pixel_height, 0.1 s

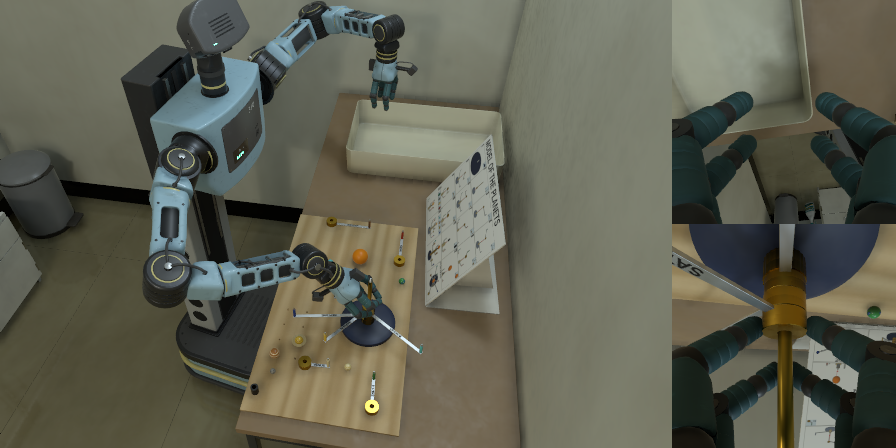R 87 1080 798, 67 74 3, -4 0 100, 26, tips 18 -21 131, 19 22 130, -19 7 126, -19 -7 126. L 140 903 1416, 0 100 0, -34 0 -94, 43, tips 19 30 131, 19 -29 131, -19 -29 131, -19 29 131. Base. Camera 1175, 0 71 70, 100 0 0

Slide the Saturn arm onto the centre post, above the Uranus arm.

R372302095500500500486t500502499i500498500m500498500r500501499 L382099272500500500501t500500500i500500501m500500501r500500501 B500500500
